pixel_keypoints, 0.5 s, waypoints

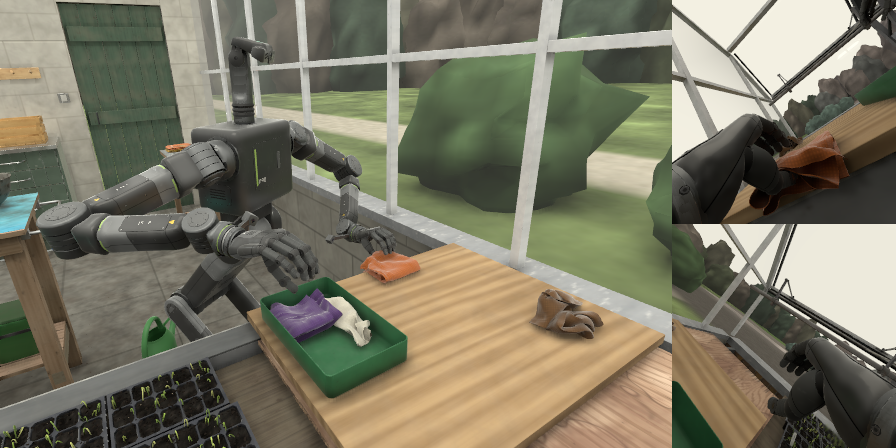R -62 98 725, 65 76 -6, 60 -56 -58, 50, tips 15 15 125, 21 79 125, 4 79 126, -12 80 122, -28 81 110. L 155 103 1303, 49 73 -48, -26 64 72, 34, tips 15 -22 124, 21 -71 125, 4 -71 125, -12 -71 122, -28 -74 109. Base. Camera 1379, -4 -93 -36

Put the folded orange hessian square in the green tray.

R423504500454593502477563498t500500500i500500500m500500500r500500500l500500500 L519501532533547535540531531t500500500i500500500m500500500r500500500l501499500 B500500500
